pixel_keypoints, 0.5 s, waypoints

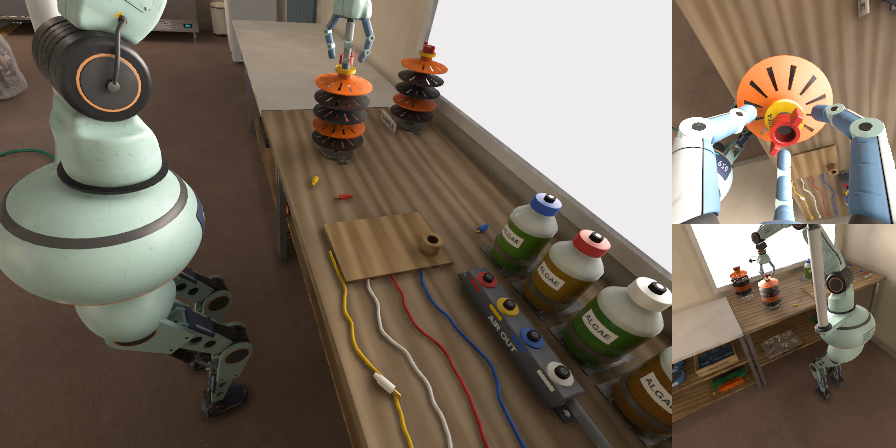R 27 -428 841, -10 73 67, 84 43 -34, 70, tips 0 -43 146, 38 22 146, -37 21 146. Base. Camera 1324, 10 -73 -67

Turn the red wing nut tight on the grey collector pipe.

R506157511484233506517245514t500500500i500500500m500500500 B500500500
